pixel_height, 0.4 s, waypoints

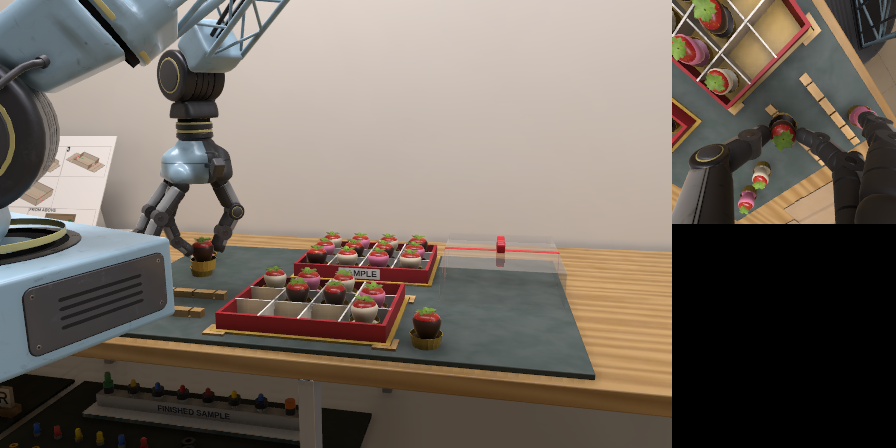R -235 238 995, 0 100 1, -86 0 -51, 31, tips 0 -29 176, 30 103 172, 0 25 178, -30 103 172. Camera 353, 0 21 98, 100 2 0

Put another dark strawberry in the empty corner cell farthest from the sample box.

R234258110500500499486t500505499i500500500m500493498r500501500
